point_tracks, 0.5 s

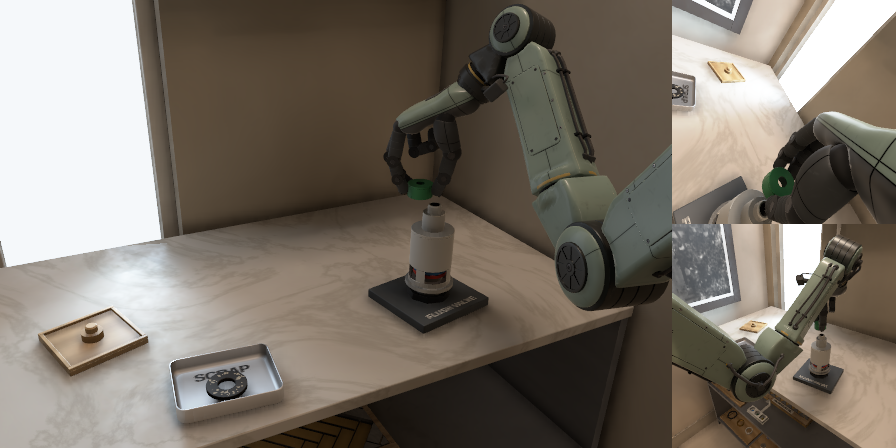R 134 -65 964, -1 91 42, -92 -18 36, 31, tips 19 29 148, 31 80 150, 7 79 150, -13 51 68. Base. Camera 550, 1 -91 -41
0: (424.9, 107.1, 0.914)
1: (435.2, 184.4, 0.955)
2: (404.0, 179.5, 0.973)
3: (0.019, 0.029, 0.148)
4: (0.031, 0.080, 0.150)
5: (0.007, 0.079, 0.150)
6: (-0.013, 0.051, 0.068)
base: (0.000, 0.000, 0.000)

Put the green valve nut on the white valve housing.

0: (441.8, 111.0, 0.909)
1: (447.2, 187.9, 0.952)
2: (424.6, 184.5, 0.965)
3: (0.022, 0.054, 0.142)
4: (0.029, 0.066, 0.147)
5: (0.007, 0.067, 0.145)
